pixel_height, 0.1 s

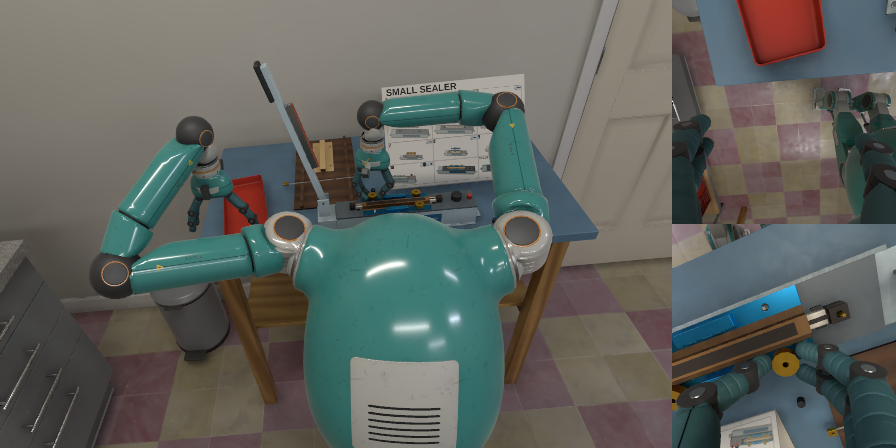R 45 739 956, -1 100 -1, -97 -1 25, 21, tips 0 -20 145, 12 19 147, -12 18 147. L -311 652 767, 0 100 0, 100 0 -8, 126, tips 0 75 145, 12 -74 147, -12 -74 147. Base. Camera 826, -5 66 75, 100 8 0

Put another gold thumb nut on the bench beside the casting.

R372193087500500500491t500505500i500495500m500495500 L223222174 B500500500
